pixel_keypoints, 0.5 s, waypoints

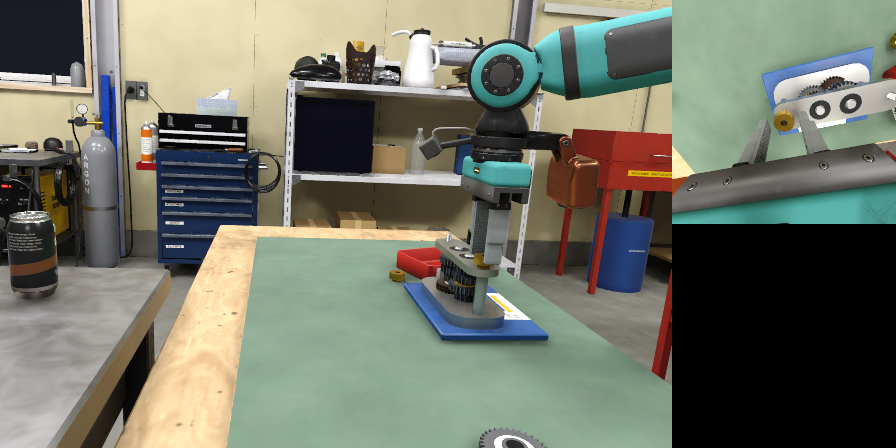R 200 35 695, -5 98 21, -12 -21 97, 40. Camera 1098, 5 -98 -21

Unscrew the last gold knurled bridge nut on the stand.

R657414502
